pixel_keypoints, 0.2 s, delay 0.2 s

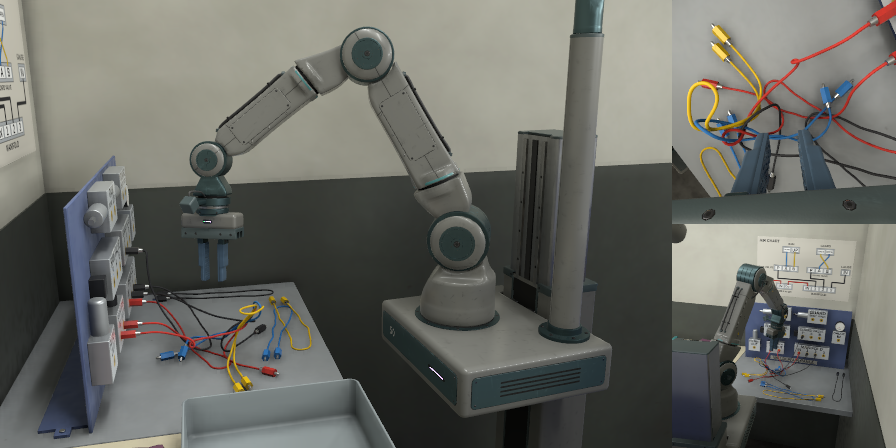R -240 99 1225, 0 99 12, -98 -3 21, 24. Base. Camera 555, -1 -97 -23

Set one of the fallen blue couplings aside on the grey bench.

R358537506370626507348626502 B500500500
